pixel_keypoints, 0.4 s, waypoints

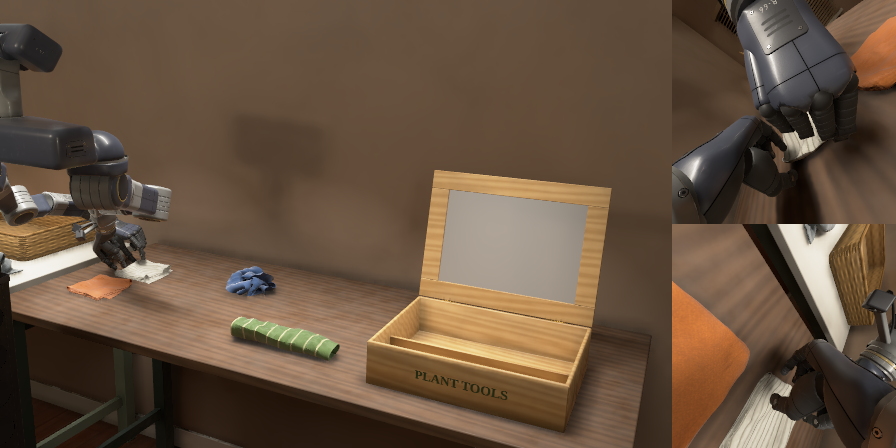R -680 128 2175, 49 78 39, -76 17 63, 18, tips 15 23 124, 15 71 125, 6 43 74, -10 40 66, -22 40 58. L -641 109 2252, 41 88 25, -80 21 57, 19, tips 15 -23 124, 15 -70 125, 7 -44 73, -10 -40 66, -22 -39 57. Base. Camera 1538, 2 -97 -25

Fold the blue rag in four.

R259513499285558501280559498t500498500i500502500m500500500r500500500l500500500 L284498499298548499306545499t500502500i500499500m500501500r500500500l501500502 B500500500
